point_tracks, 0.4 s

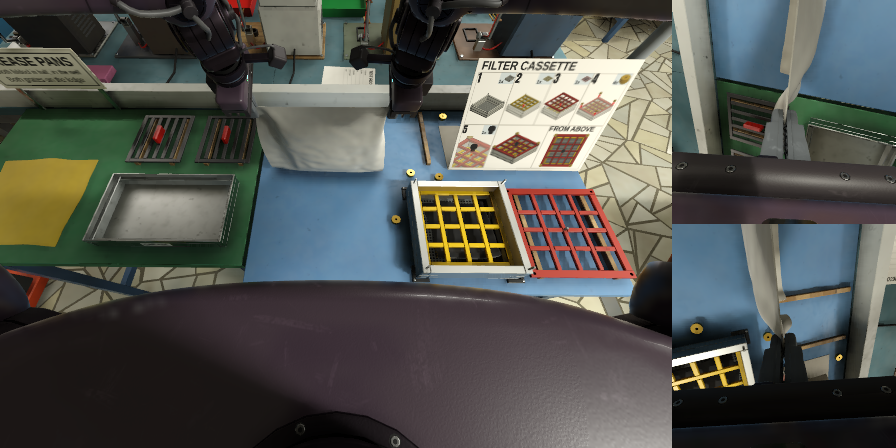R 123 -244 544, 0 10 99, 0 -99 10, 2. L -180 -246 545, 0 10 99, -1 99 -10, 2. Base. Camera 668, 0 -42 -91
0: (407.5, 71.4, 0.425)
1: (391.9, 115.0, 0.543)
2: (391.7, 105.4, 0.546)
10: (228.9, 70.2, 0.426)
11: (251.8, 114.1, 0.544)
12: (252.2, 104.5, 0.546)
base: (0.000, 0.000, 0.000)

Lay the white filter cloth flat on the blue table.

0: (402.5, 121.6, 0.455)
1: (388.9, 154.6, 0.572)
2: (388.6, 146.3, 0.575)
10: (235.2, 120.3, 0.456)
11: (255.5, 153.7, 0.573)
12: (256.0, 145.4, 0.576)
